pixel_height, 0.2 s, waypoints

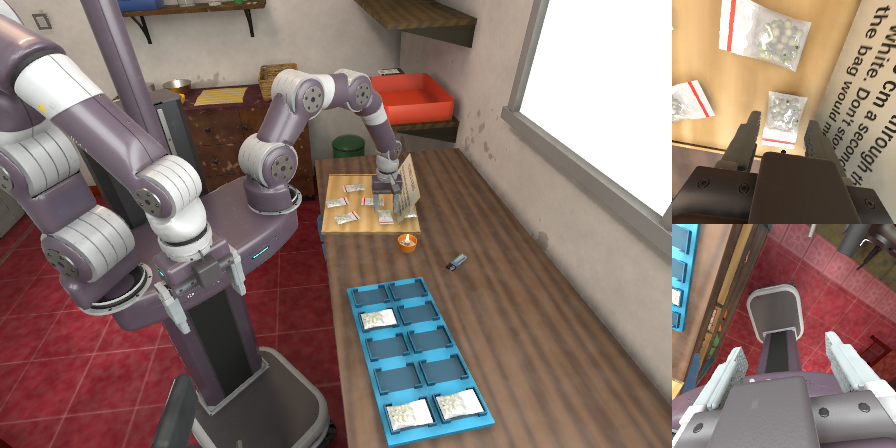R -223 461 395, 0 100 0, -69 0 -72, 94. L 140 738 1035, 0 100 0, 100 0 -1, 54. Base. Camera 785, -3 61 79, 100 4 0

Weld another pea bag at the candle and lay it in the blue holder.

R210303324500500500500 L384210037500500500500 B501500500
